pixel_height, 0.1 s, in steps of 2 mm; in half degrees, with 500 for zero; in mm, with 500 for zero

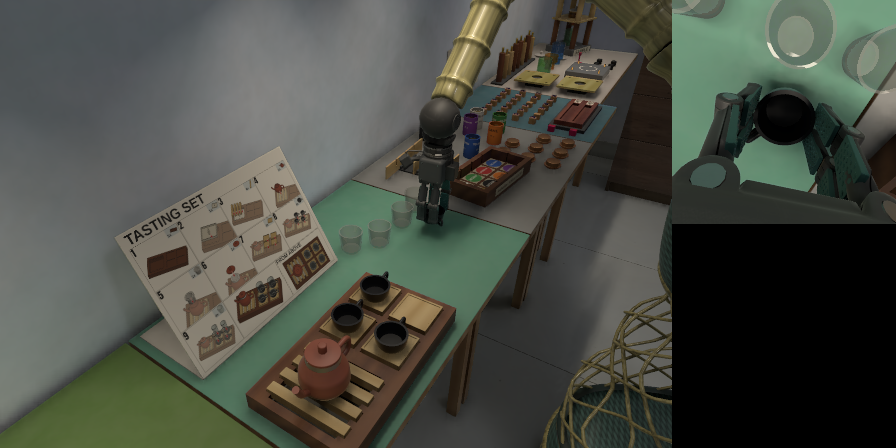R 207 645 1017, 0 100 1, 52 -1 85, 57. Camera 1460, -2 56 83, 100 4 0

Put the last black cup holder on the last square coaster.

R430214414500466500494
